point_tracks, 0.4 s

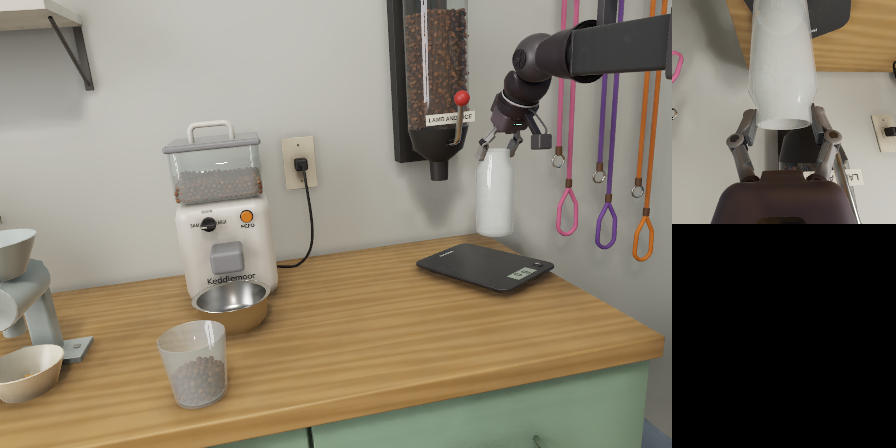R 297 -130 920, -11 67 73, -95 15 -28, 51. Camera 378, -8 -96 -27
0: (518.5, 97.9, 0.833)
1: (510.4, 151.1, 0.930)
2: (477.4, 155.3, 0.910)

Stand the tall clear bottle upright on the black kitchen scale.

0: (518.0, 97.9, 0.838)
1: (509.1, 150.9, 0.934)
2: (478.8, 154.7, 0.917)
